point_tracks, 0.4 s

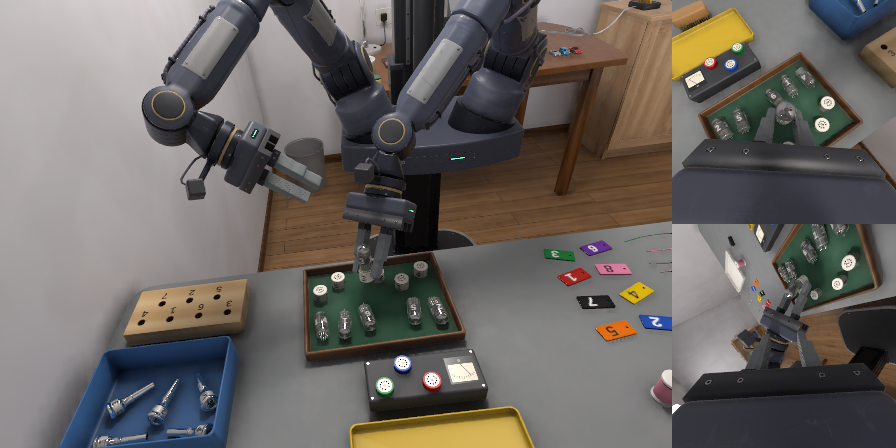R -46 -57 620, 87 43 24, -43 41 80, 38. L 53 74 659, -20 98 -1, -81 -16 56, 24. Camera 537, -11 -78 -61
0: (235.4, 150.6, 0.591)
1: (313.2, 177.8, 0.597)
2: (299.5, 195.6, 0.643)
10: (381.0, 196.9, 0.660)
11: (355.4, 264.1, 0.672)
12: (378.1, 270.1, 0.647)

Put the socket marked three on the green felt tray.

0: (235.4, 150.6, 0.591)
1: (313.3, 177.9, 0.597)
2: (299.6, 195.6, 0.643)
10: (378.3, 211.9, 0.667)
11: (357.0, 277.2, 0.690)
12: (375.2, 282.5, 0.675)
